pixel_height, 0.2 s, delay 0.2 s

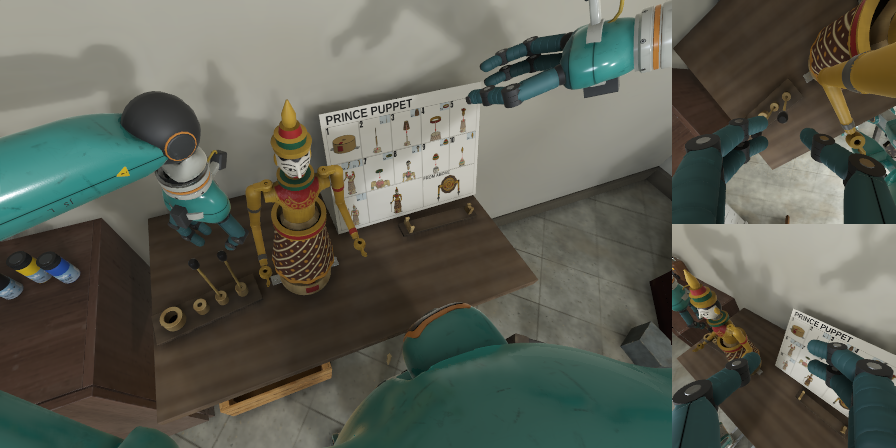R 211 244 401, -68 59 43, 53 -1 85, 48, tips 0 -33 146, 12 32 147, -12 32 146. L -186 457 281, -6 100 5, 95 7 -30, 33, tips 0 25 146, 12 -25 147, -12 -24 146. Base. Camera 709, 2 82 57, 100 -3 0

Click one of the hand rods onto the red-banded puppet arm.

R487082465500500500501t500500500i500500500m500500500 L214240245499500500501t500500500i500500500m500499501 B500500500
